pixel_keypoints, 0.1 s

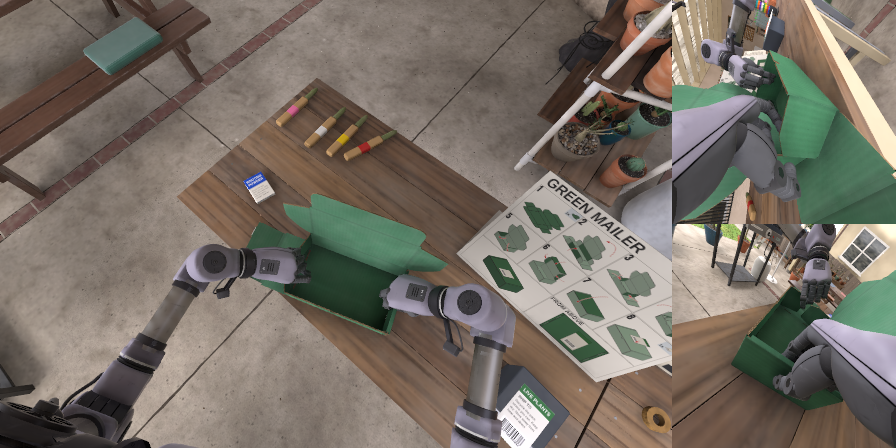R 140 196 741, -8 36 93, -93 -36 6, 4, tips 15 36 124, 21 55 126, 5 56 125, -11 41 64, -27 38 58. L -103 98 780, 29 -13 95, -93 -29 24, 29, tips 15 -16 109, 24 -76 109, 5 -44 74, -11 -40 66, -27 -38 59. Base. Camera 811, 0 -36 -93

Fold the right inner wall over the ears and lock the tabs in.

R572610504561623503554619503t503526489i498484494m500488494r500500497l500500499 L437577489451563492466570494t500500500i500499500m500500500r500500500l500500500 B500500500
